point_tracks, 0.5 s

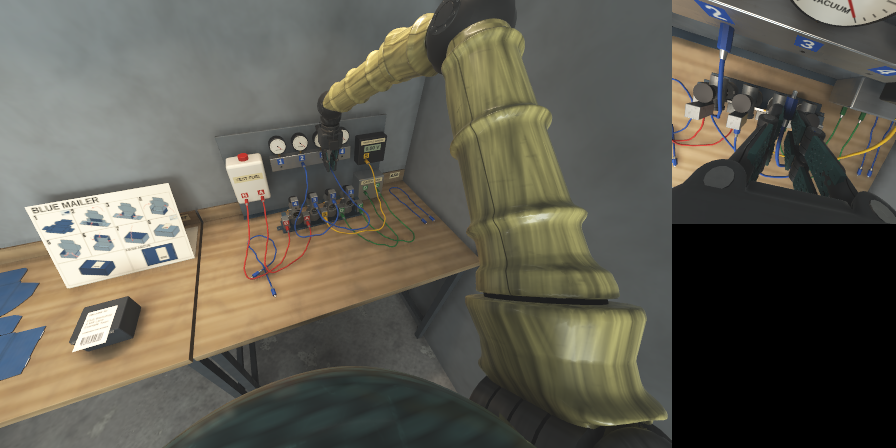R -24 -240 947, -3 64 77, 95 -23 23, 13. Base. Head -17 44. Camera 759, 0 -72 -69
0: (329.3, 135.6, 0.855)
1: (325.0, 164.0, 0.944)
2: (332.9, 162.6, 0.951)
base: (0.000, 0.000, 0.000)
head: (-0.295, 0.767)

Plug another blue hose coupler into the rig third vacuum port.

0: (328.4, 138.7, 0.875)
1: (325.5, 165.8, 0.965)
2: (330.2, 165.0, 0.970)
base: (0.000, 0.000, 0.001)
head: (-0.294, 0.767)
